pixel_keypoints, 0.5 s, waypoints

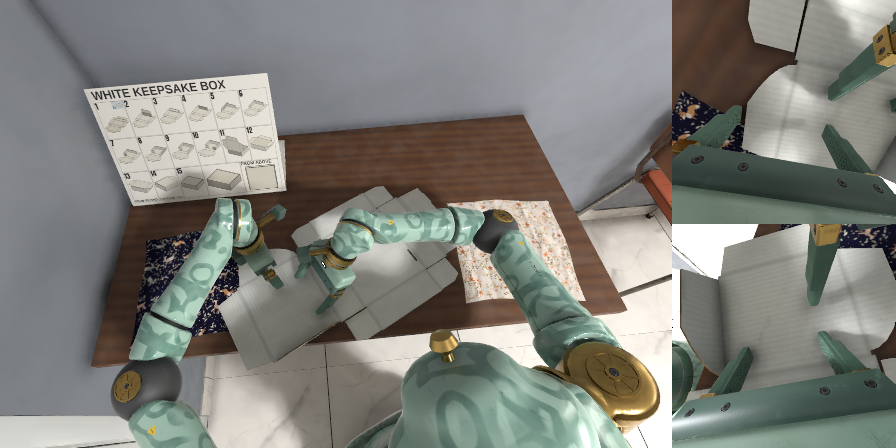R -58 155 773, -47 68 56, -54 -72 43, 89. L -162 95 793, 13 49 86, 52 71 -48, 110. Base. Camera 764, -2 -50 -87

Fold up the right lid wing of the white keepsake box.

R497553513487632510462572515 L415529525 B500500500
